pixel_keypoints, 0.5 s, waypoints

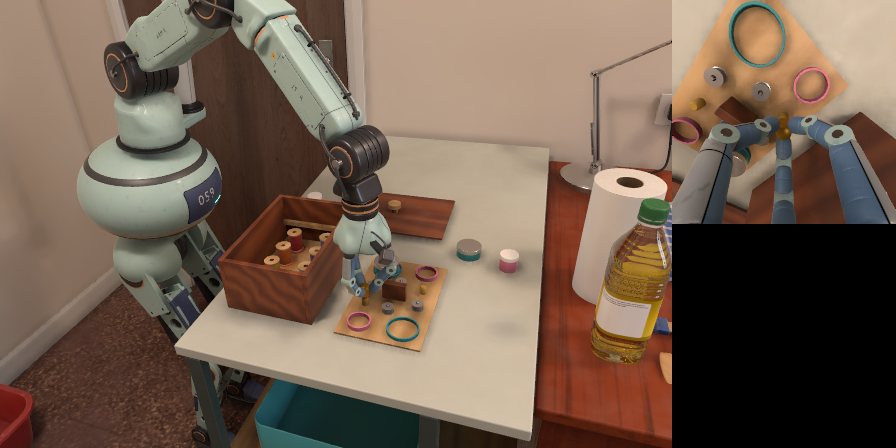R 51 108 929, 7 85 51, -99 -1 15, 13, tips 0 -14 146, 11 7 146, -14 8 146. Base. Camera 1426, -7 -85 -52

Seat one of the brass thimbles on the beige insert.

R524514508534599509522599507t500508496i490494495m511495495 B500500500
